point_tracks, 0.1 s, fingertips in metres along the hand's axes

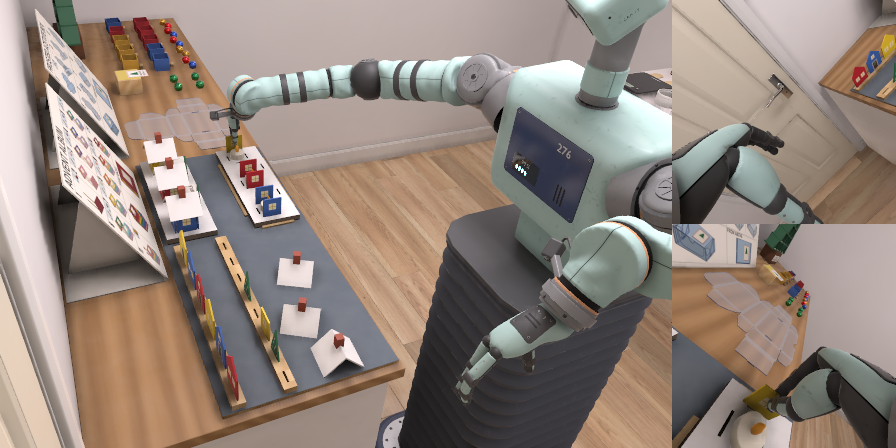R -267 -228 1560, -12 76 64, -28 -65 71, 0, tips 12 33 105, 14 44 106, 5 37 55. L 194 185 717, -8 79 60, 91 -20 37, 81, tips 13 10 103, 18 -89 104, 3 -90 105. Base. Camera 849, 8 -79 -60
0: (233.4, 95.1, 1.483)
1: (233.7, 138.1, 1.553)
2: (232.5, 134.0, 1.567)
3 thumb: (0.012, 0.033, 0.105)
4 index: (0.014, 0.044, 0.106)
5 middle: (0.005, 0.037, 0.055)
10: (522.4, 305.8, 0.645)
11: (528.7, 364.7, 0.736)
12: (461.4, 389.1, 0.699)
13 thumb: (0.013, 0.010, 0.103)
14 index: (0.018, -0.089, 0.104)
15 middle: (0.003, -0.090, 0.105)
base: (0.000, 0.000, 0.000)

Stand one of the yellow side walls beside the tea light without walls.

0: (233.3, 96.1, 1.484)
1: (233.6, 139.1, 1.554)
2: (232.4, 134.9, 1.568)
3 thumb: (0.014, 0.042, 0.102)
4 index: (0.014, 0.041, 0.103)
5 middle: (0.005, 0.038, 0.054)
10: (522.3, 306.0, 0.645)
11: (528.5, 364.7, 0.736)
12: (461.2, 389.1, 0.699)
